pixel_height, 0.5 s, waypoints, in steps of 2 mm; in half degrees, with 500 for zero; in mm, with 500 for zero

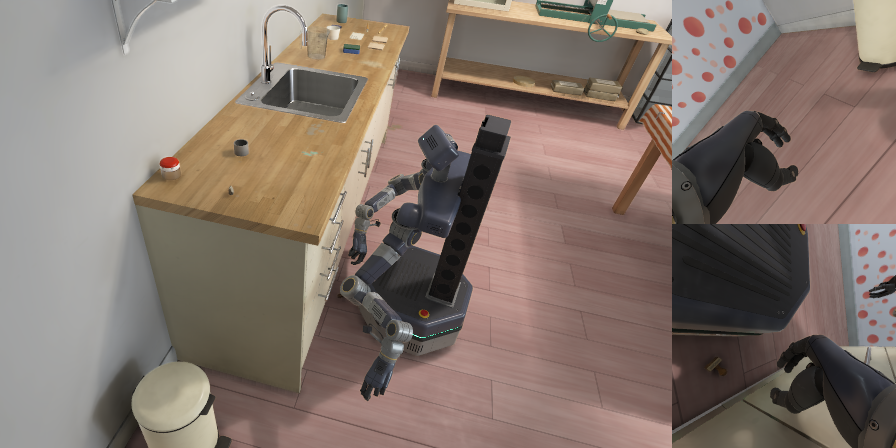R 194 1518 1588, -45 89 -1, 36 17 -92, 32, tips 15 23 124, 24 71 125, 6 70 125, -10 40 66, -21 39 60. L 223 1402 831, 0 100 1, 54 0 84, 38, tips 15 -21 124, 24 -73 126, 6 -73 125, -10 -40 66, -22 -39 59. Camera 1805, 5 64 77, 100 -7 0

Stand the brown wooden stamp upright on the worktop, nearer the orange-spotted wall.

R343278068500500500500t500500500i500500500m500500500r500500500l501500500 L370388202500500500501t500500500i500500500m500500500r500500500l500500500
